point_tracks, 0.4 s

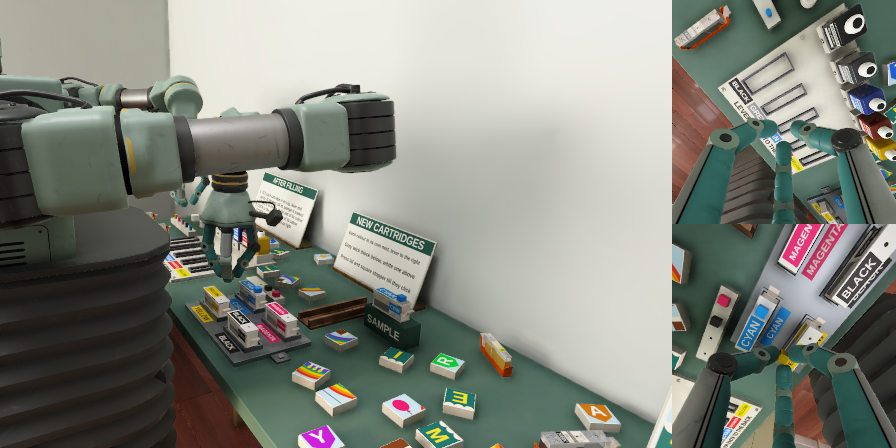R -189 84 854, -7 96 27, -81 10 -57, 13, tips 0 -14 146, 12 7 146, -13 7 145. L -359 -59 1155, -5 96 26, 83 -10 54, 17, tips 0 16 147, 14 -8 147, -14 -9 146. Base. Camera 390, 5 -96 -26
0: (228.6, 204.8, 0.822)
1: (236.5, 269.3, 0.864)
2: (219.1, 272.3, 0.845)
3: (0.000, -0.014, 0.146)
4: (0.012, 0.007, 0.146)
5: (-0.013, 0.007, 0.145)
10: (183.2, 147.9, 1.124)
11: (192.5, 197.8, 1.165)
12: (177.0, 199.0, 1.145)
13: (0.000, 0.016, 0.147)
14: (0.014, -0.008, 0.147)
15: (-0.014, -0.009, 0.146)
base: (0.000, 0.000, 0.000)

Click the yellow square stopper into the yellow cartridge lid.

0: (220.8, 212.6, 0.790)
1: (227.9, 279.6, 0.830)
2: (211.7, 282.4, 0.813)
3: (0.000, -0.013, 0.145)
4: (0.011, 0.005, 0.145)
5: (-0.011, 0.006, 0.145)
10: (183.3, 147.9, 1.124)
11: (192.5, 197.8, 1.165)
12: (177.0, 199.0, 1.145)
14: (0.014, -0.009, 0.146)
